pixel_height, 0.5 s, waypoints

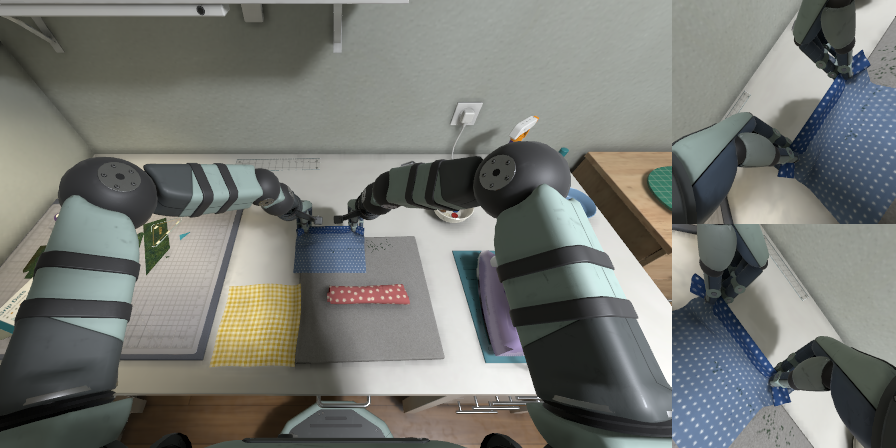R 47 614 467, -6 99 -14, -20 13 97, 0, tips 12 35 106, 18 43 106, 3 41 105, -11 38 102. L -79 613 461, 6 99 -16, -21 -14 -97, 0, tips 12 -35 106, 17 -44 106, 2 -40 106, -10 -38 103. Base. Head 0 52. Camera 816, 0 79 61, 100 0 0

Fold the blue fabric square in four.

R352231193498500499500t502523491i499485494m501494497r500500500 L306233194498501500500t502478491i499515494m502508496r500500500 B500500500
